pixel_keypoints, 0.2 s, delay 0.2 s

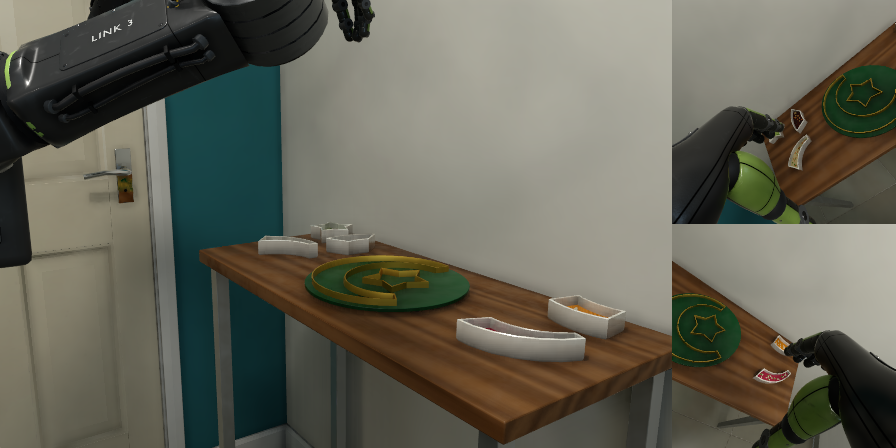R -29 -254 789, 0 98 21, 86 -10 49, 96, tips 15 -12 123, 21 106 124, 4 106 125, -13 107 122, -28 104 102. L -238 -301 1102, 0 98 21, -86 10 -49, 96, tips 15 12 123, 21 -106 124, 4 -106 125, -13 -107 122, -28 -104 102. Base. Camera 360, 0 -98 -21

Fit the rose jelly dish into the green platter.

R477102499437205500515213500 L367151500338251500399254500 B587496516
